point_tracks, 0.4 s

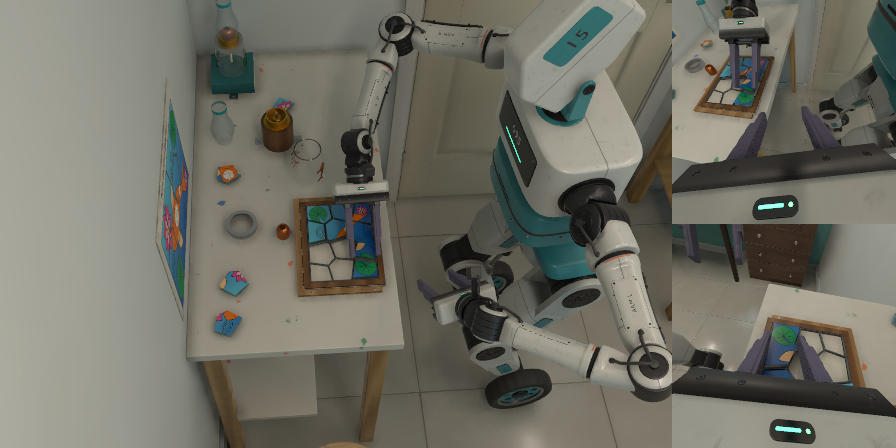R 69 65 1851, 8 99 9, -99 8 -7, 49. L 227 128 1740, -27 -25 93, 94 -28 20, 65. Base. Camera 2433, 2 -54 -84
0: (360.3, 200.1, 1.840)
1: (378.3, 248.8, 1.854)
2: (349.6, 251.3, 1.849)
10: (458.5, 298.1, 1.629)
11: (453.2, 274.2, 1.748)
12: (418.8, 285.4, 1.732)
base: (0.000, 0.000, 0.000)

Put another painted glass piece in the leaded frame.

0: (360.2, 202.6, 1.848)
1: (376.2, 251.3, 1.861)
2: (351.5, 253.4, 1.857)
10: (458.5, 298.1, 1.629)
11: (453.2, 274.1, 1.749)
12: (418.8, 285.4, 1.732)
